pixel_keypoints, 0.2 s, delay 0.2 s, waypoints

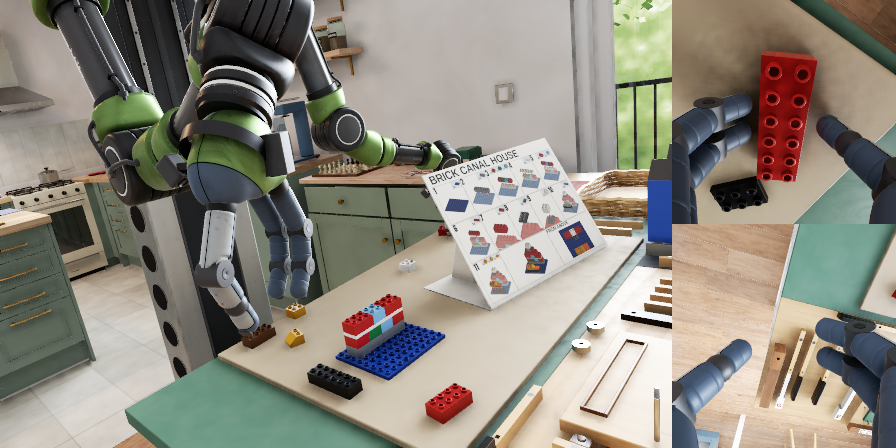R -57 61 405, 17 95 25, 41 -30 86, 45, tips 0 -32 145, 12 30 146, -12 31 146. L 354 10 1452, 17 95 25, 32 -29 90, 46, tips 0 32 146, 12 -31 147, -12 -31 147. Base. Camera 467, -17 -95 -25

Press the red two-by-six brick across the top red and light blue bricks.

R400396499410633504448586495t500500499m500500500 L612445499618500496616507503t500493500i500508500m500507500 B500500500
